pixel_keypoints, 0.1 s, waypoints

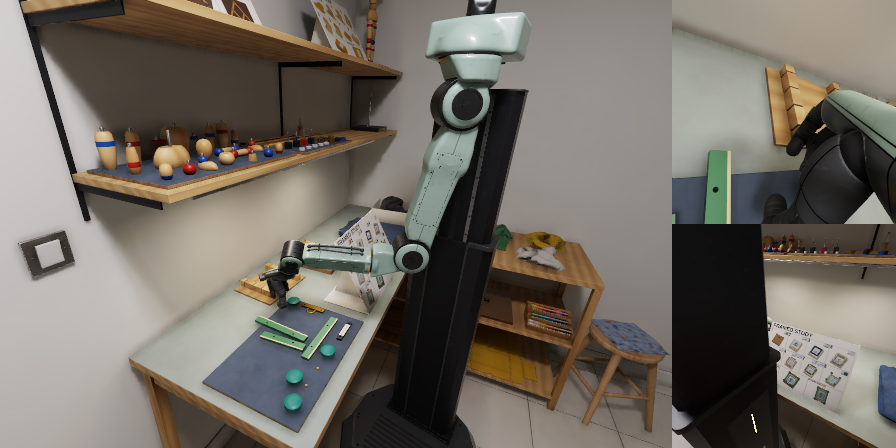R -208 273 1096, -2 94 34, -49 -30 82, 32, tips 21 21 132, 21 92 136, 8 53 89, -13 48 80. Base. Camera 741, 3 -93 -38

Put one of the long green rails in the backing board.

R438570497443619503436612490t501507496i500498499m500500500r500500500 B500500500
